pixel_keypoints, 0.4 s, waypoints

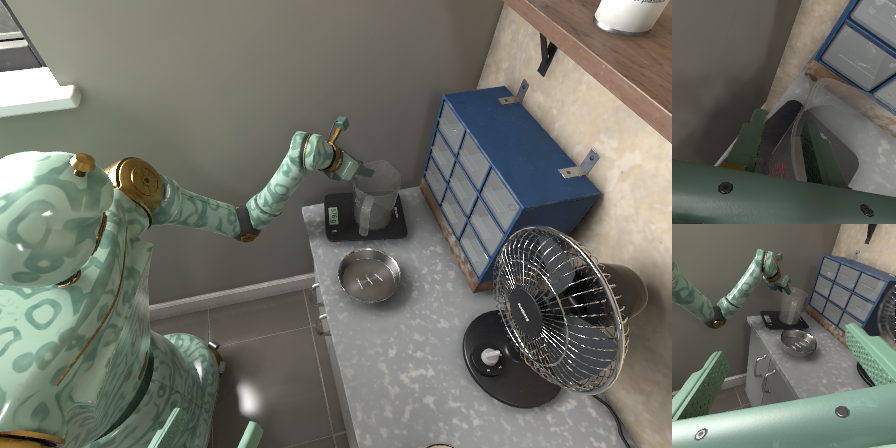R -148 243 455, 30 -64 71, 89 -9 -45, 110. L 71 -144 989, 64 7 76, 59 58 -56, 34. Camera 1474, 0 -62 -79

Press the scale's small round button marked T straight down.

R311914499338790499419815499 L491391456528414461517399458
